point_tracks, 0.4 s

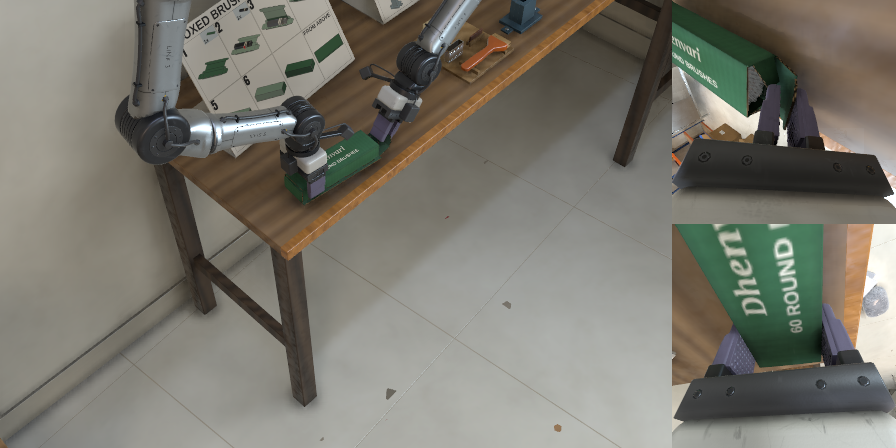R -65 -93 1789, 2 63 77, 63 59 -50, 62. L 101 -200 1872, -43 81 40, 63 -4 77, 12. Base. Camera 1378, -3 -63 -78
0: (301.2, 138.5, 1.696)
1: (292.5, 168.0, 1.810)
2: (316.4, 190.1, 1.769)
10: (406.2, 84.5, 1.824)
11: (385.1, 132.4, 1.885)
12: (376.6, 131.9, 1.860)
base: (0.000, 0.000, 0.000)

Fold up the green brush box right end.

0: (303.3, 136.7, 1.697)
1: (296.4, 167.3, 1.809)
2: (317.6, 186.6, 1.773)
10: (406.6, 84.7, 1.827)
11: (385.9, 132.8, 1.889)
12: (374.2, 131.4, 1.854)
